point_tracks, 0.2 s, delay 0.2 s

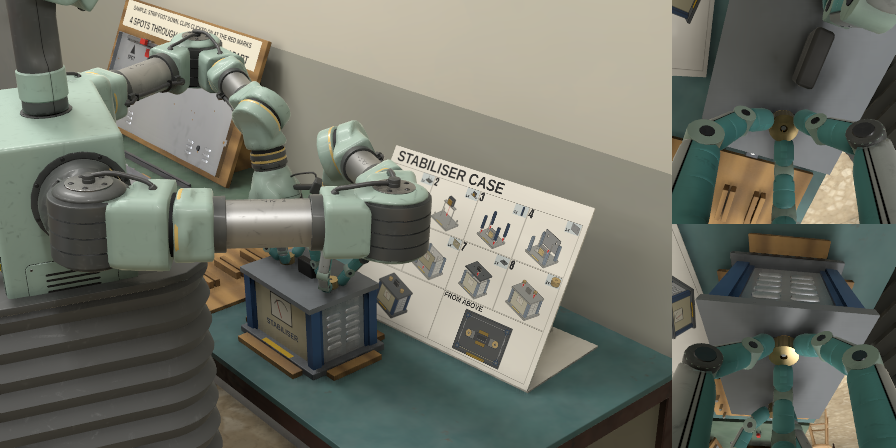R -8 87 1671, -9 83 55, -97 4 -23, 20, tips 0 -18 146, 15 9 146, -17 9 147. L -85 48 1760, 16 95 26, -4 27 -96, 20, tips 0 18 146, 17 -9 146, -14 -8 146. Base. Camera 909, -3 -91 -41
0: (337.0, 215.2, 1.605)
1: (341.9, 276.7, 1.676)
2: (317.7, 278.0, 1.667)
3: (0.000, -0.018, 0.146)
4: (0.015, 0.009, 0.146)
5: (-0.017, 0.009, 0.147)
10: (272.5, 182.9, 1.729)
11: (283.6, 254.6, 1.741)
12: (285.8, 247.7, 1.779)
13: (0.000, 0.018, 0.146)
14: (0.017, -0.009, 0.146)
15: (-0.014, -0.008, 0.146)
base: (0.000, 0.000, 0.000)

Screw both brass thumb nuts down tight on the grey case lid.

0: (337.4, 215.5, 1.607)
1: (334.5, 281.6, 1.666)
2: (324.7, 273.5, 1.681)
3: (0.000, -0.009, 0.143)
4: (0.005, 0.003, 0.142)
5: (-0.006, 0.001, 0.141)
10: (272.5, 184.0, 1.730)
11: (278.5, 254.0, 1.756)
12: (291.6, 250.2, 1.765)
13: (0.000, 0.010, 0.143)
14: (0.007, -0.002, 0.141)
15: (-0.004, -0.003, 0.142)
